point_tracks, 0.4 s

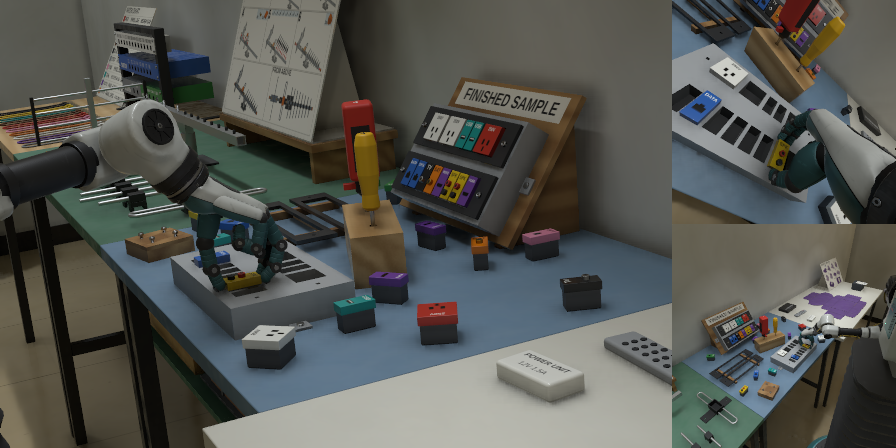R -118 64 1402, 10 96 24, 91 -19 36, 43, tips 14 17 125, 24 75 125, 7 75 125, -10 43 56, -22 42 51. Base. Camera 455, -10 -96 -25
0: (228.8, 180.5, 1.373)
1: (216.8, 279.1, 1.391)
2: (264.5, 268.8, 1.413)
3: (0.014, 0.017, 0.125)
4: (0.024, 0.075, 0.125)
5: (0.007, 0.075, 0.125)
6: (-0.010, 0.043, 0.056)
7: (-0.022, 0.042, 0.051)
base: (0.000, 0.000, 0.000)

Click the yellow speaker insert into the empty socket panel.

0: (219.5, 164.9, 1.364)
1: (202.2, 265.4, 1.380)
2: (260.8, 253.1, 1.407)
3: (0.015, 0.011, 0.125)
4: (0.024, 0.083, 0.125)
5: (0.007, 0.083, 0.125)
6: (-0.010, 0.041, 0.060)
7: (-0.021, 0.039, 0.056)
base: (0.000, 0.000, -0.001)
